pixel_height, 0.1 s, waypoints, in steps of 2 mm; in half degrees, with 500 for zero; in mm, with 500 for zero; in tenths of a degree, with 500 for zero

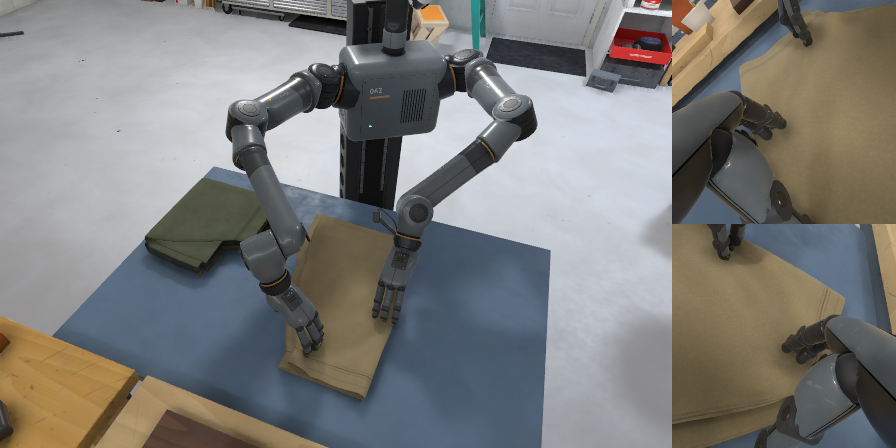R -86 866 568, -16 98 13, 76 20 -61, 96, tips 17 -13 122, 29 106 123, 6 107 124, -18 107 121. L 127 883 660, -1 100 -3, 36 3 93, 96, tips 17 10 121, 29 -106 123, 6 -107 124, -18 -107 121. Base. Camera 1701, 0 70 72, 100 0 0

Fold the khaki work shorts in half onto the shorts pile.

R291319427500500500500t500500501i500501500m500500501r500500500 L386296407501501500500t499498501i500501500m500500501r500500500 B500500500
